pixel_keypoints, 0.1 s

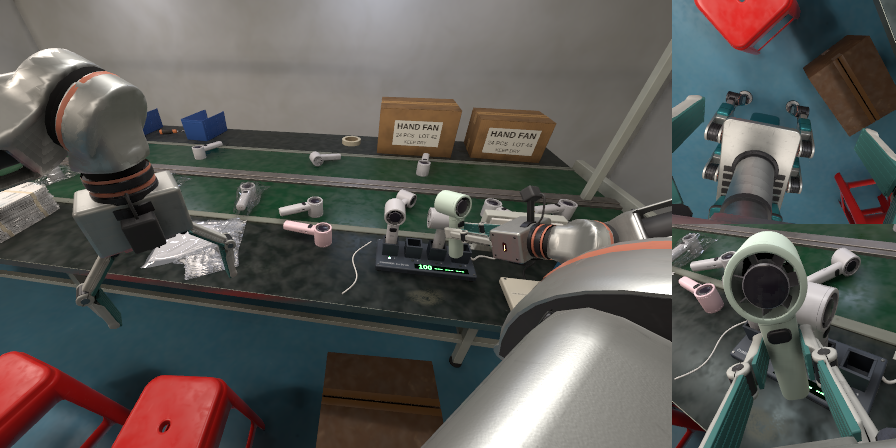R 297 16 679, -42 -8 91, 88 -31 37, 32. L -233 106 417, 0 81 59, 81 -34 47, 144. Camera 603, 0 -81 -59

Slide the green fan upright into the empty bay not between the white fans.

R667525520628507540636505516 L312509501
